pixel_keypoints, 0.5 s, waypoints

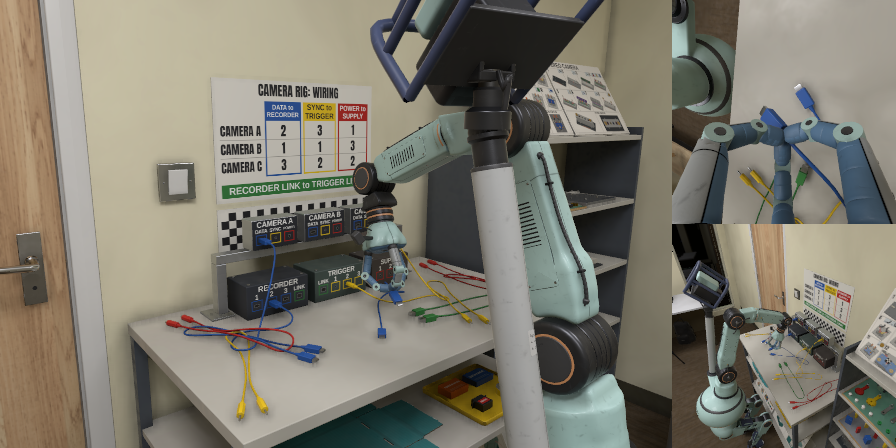R 119 144 1082, 14 97 -19, -30 22 93, 2, tips 0 -8 131, 8 3 132, -9 4 132. Base. Camera 1296, 0 -98 -20

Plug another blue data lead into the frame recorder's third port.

R524492470542572509536573499t500501500i493497496m507498496 B500500500
